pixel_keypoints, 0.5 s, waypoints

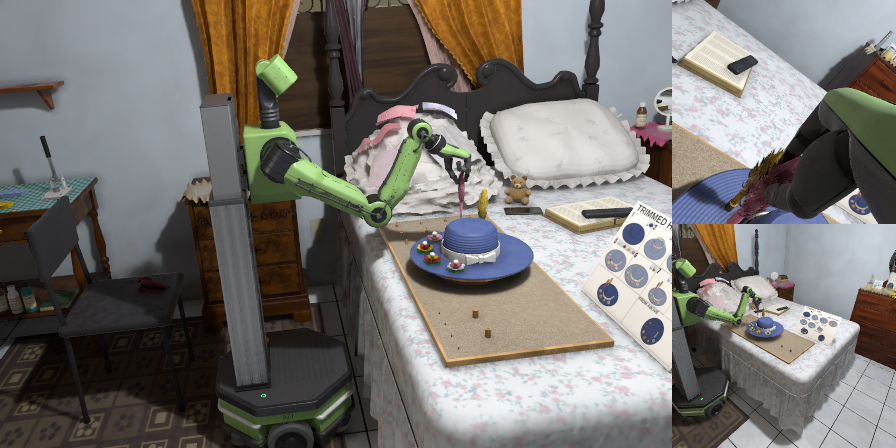R 403 -144 1919, 24 90 37, 96 -26 1, 5, tips 15 33 124, 16 60 125, 6 45 63, -11 43 55. Base. Camera 872, -7 -93 -36

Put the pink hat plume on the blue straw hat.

R616393510620446510625444510t500508498i501492498m500500500r500500500 B500500500
